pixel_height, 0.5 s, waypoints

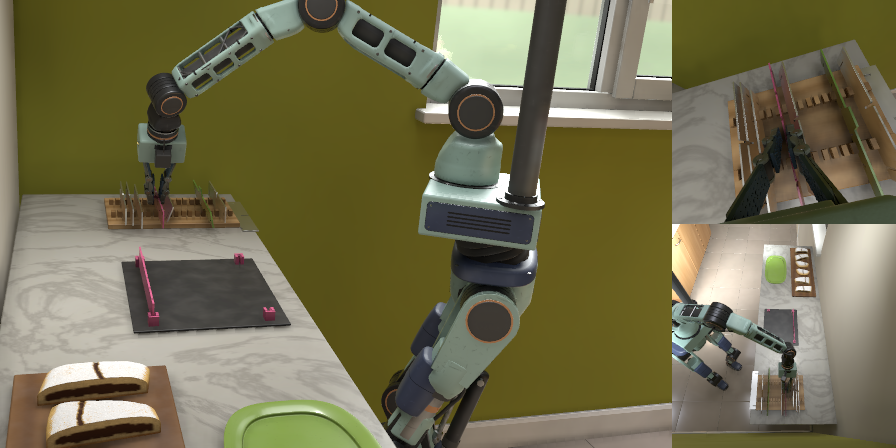R -357 517 1781, -15 87 46, 95 1 30, 11. Camera 567, 2 30 95, 100 -8 0

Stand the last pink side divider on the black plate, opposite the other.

R156193051500500500489
